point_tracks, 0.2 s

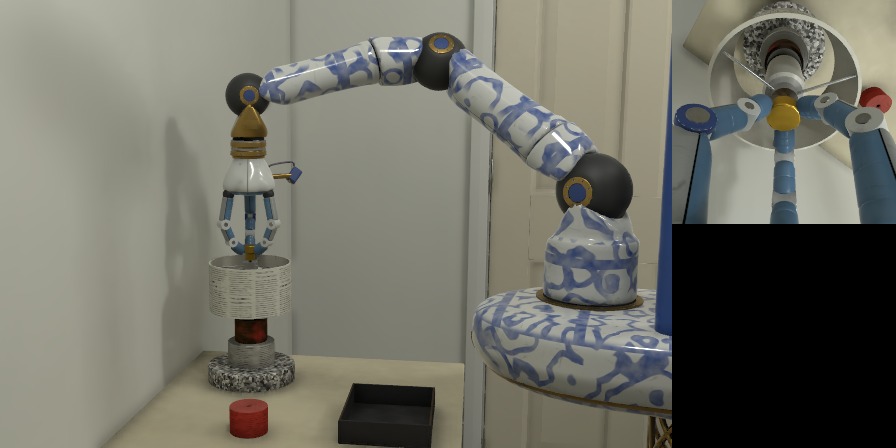R -147 36 1455, 0 99 15, 6 15 -99, 21, tips 0 -19 146, 15 11 146, -15 9 146. Base. Camera 489, 0 -99 -15
0: (247.7, 173.6, 1.438)
1: (248.9, 242.2, 1.475)
2: (248.0, 246.3, 1.435)
3: (0.000, -0.019, 0.146)
4: (0.015, 0.011, 0.146)
5: (-0.015, 0.009, 0.146)
base: (0.000, 0.000, 0.000)

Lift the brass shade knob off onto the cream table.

0: (247.6, 173.7, 1.440)
1: (245.0, 243.1, 1.468)
2: (252.2, 245.3, 1.447)
3: (0.000, -0.002, 0.137)
4: (-0.008, -0.005, 0.131)
5: (0.008, -0.004, 0.131)
